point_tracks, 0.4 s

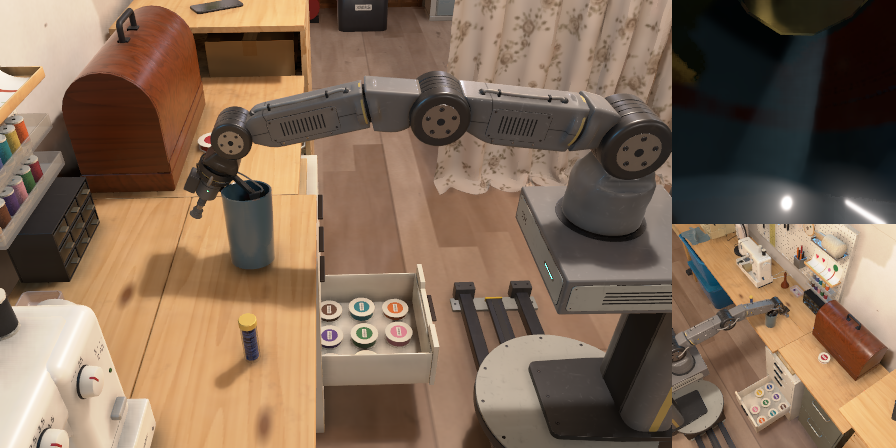R -268 -18 1119, -46 70 54, -1 60 -80, 40. Base. Camera 1470, -1 -80 -60
0: (217.1, 166.1, 1.054)
1: (198.1, 204.5, 1.143)
2: (191.7, 223.0, 1.095)
base: (0.000, 0.000, 0.000)

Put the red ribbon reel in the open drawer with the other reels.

0: (217.3, 167.1, 1.057)
1: (197.8, 205.3, 1.145)
2: (191.6, 223.7, 1.097)
base: (0.000, -0.019, 0.000)
